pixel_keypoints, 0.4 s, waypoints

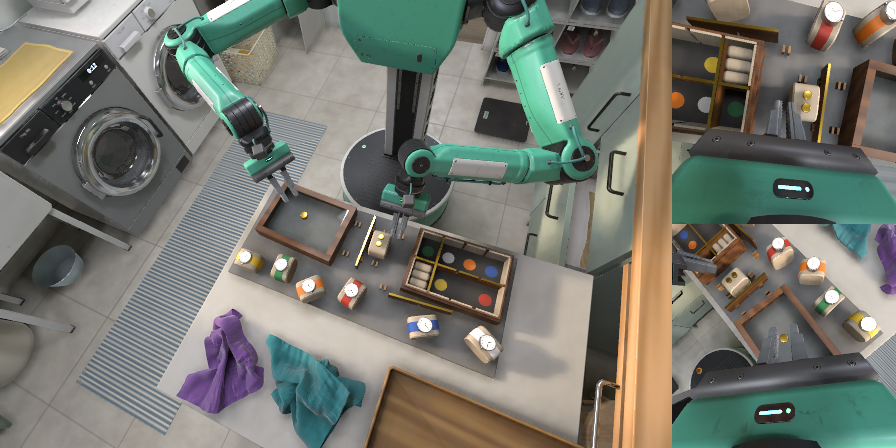R -119 -75 823, 44 77 46, -81 56 -17, 18. L 160 22 849, -10 83 55, -92 -29 27, 7. Camera 884, -12 -44 -89

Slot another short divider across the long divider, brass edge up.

R427393500459448500447460500 L540441539526497538539503536
